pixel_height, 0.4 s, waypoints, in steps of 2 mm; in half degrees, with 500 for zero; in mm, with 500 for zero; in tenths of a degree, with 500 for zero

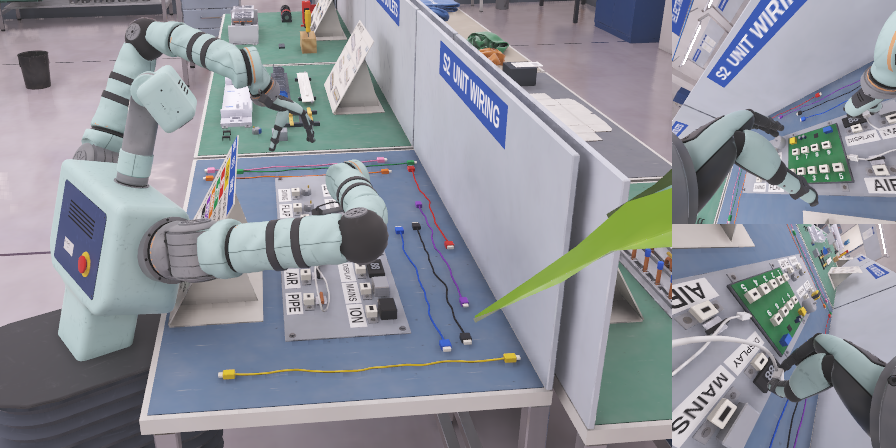R 40 766 1560, 24 97 -8, -2 9 100, 4, tips 13 28 104, 13 52 106, 5 38 54. L -105 558 1643, 0 100 0, -82 0 -58, 81, tips 13 10 103, 18 -89 104, 3 -89 105. Base. Camera 1660, -1 42 91, 100 2 0

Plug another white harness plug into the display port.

R345258419509494527496t501510497i502488496m500500499 L291141551500500500500 B500500500
